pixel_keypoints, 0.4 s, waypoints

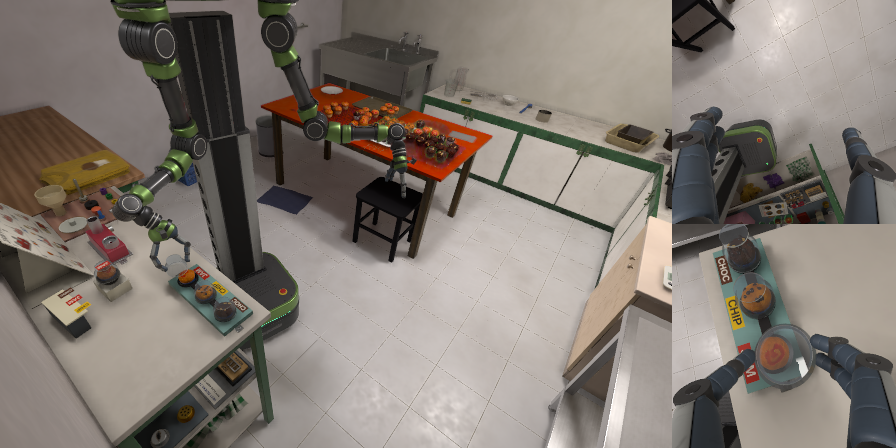R -559 134 1213, 26 94 22, -80 34 -49, 61, tips 0 -40 145, 12 36 147, -12 40 146. L 273 -172 1588, -3 78 62, 32 59 -74, 126, tips 0 75 145, 12 -74 147, -12 -74 147. Base. Camera 1022, 5 -77 -63

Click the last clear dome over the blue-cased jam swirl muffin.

R334511510356551511338563515t500507499i500496500m500492499 L562407500 B500500500
